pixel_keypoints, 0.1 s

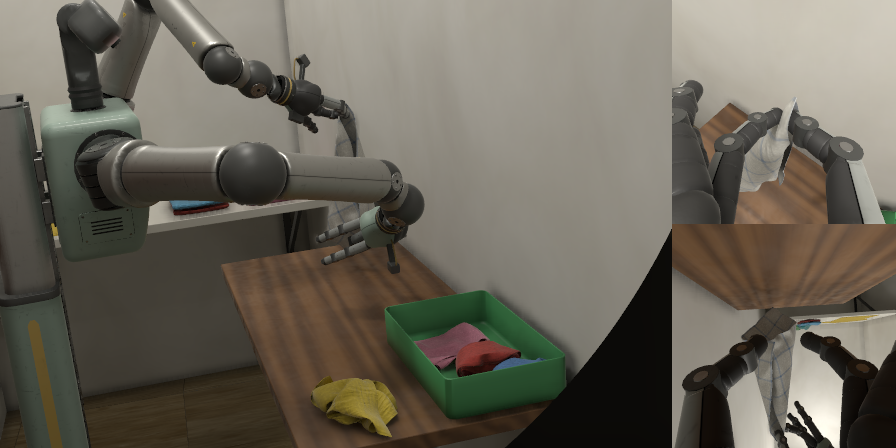R 71 37 1845, -20 31 93, -95 16 -26, 30, tips 0 -25 145, 23 103 129, 0 23 147, -23 102 129. L 11 -240 2003, 75 23 62, 64 -6 -76, 0, tips 0 7 145, 23 -78 145, 0 -7 149, -23 -88 141. Base. Camera 686, -9 -96 -27

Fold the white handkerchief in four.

R549499500547523500521529499t500499500i500499501m500501500r500501499 L461313501508334501502335501t500490496i500499500m500519491r500499500 B500500500
